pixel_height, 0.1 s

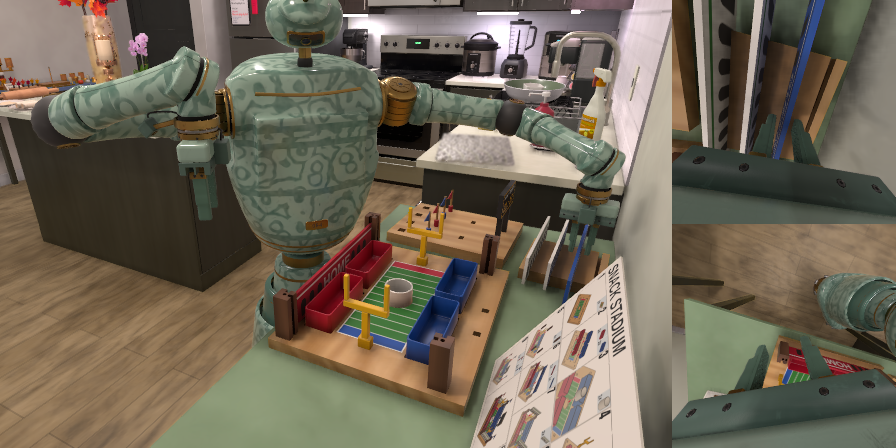R -218 294 725, 1 100 0, -6 0 100, 46. L 569 496 958, 0 100 0, 85 0 -53, 23. Base. Camera 566, 0 41 91, 100 0 0

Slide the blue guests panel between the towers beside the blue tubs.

R207206272 L579247069500500500477 B500500500
